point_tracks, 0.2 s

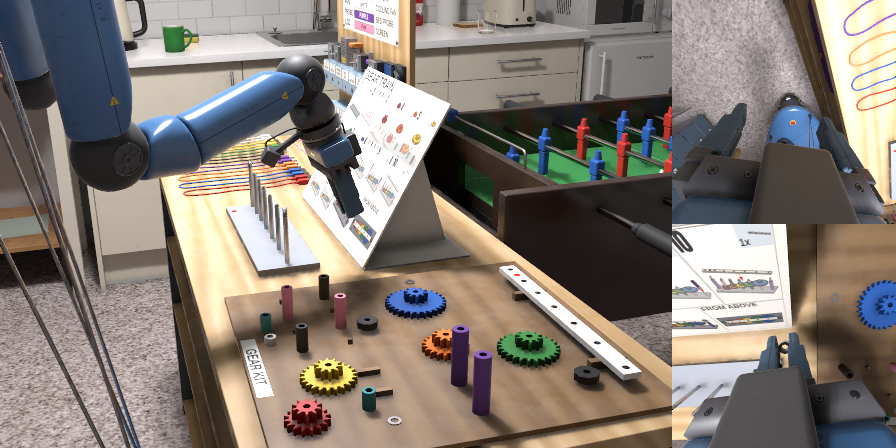R 24 -29 1308, 35 83 43, 36 30 -88, 15. L -507 -230 1785, 3 94 34, 95 8 -31, 94. Base. Camera 524, -3 -94 -34
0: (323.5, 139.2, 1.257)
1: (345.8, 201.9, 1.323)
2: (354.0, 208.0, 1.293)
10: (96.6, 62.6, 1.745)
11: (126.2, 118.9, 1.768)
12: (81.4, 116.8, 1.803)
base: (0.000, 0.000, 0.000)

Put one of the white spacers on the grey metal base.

0: (301.1, 129.8, 1.291)
1: (325.3, 192.5, 1.352)
2: (329.6, 195.9, 1.334)
10: (96.7, 62.7, 1.745)
11: (126.3, 118.9, 1.768)
12: (81.5, 116.8, 1.803)
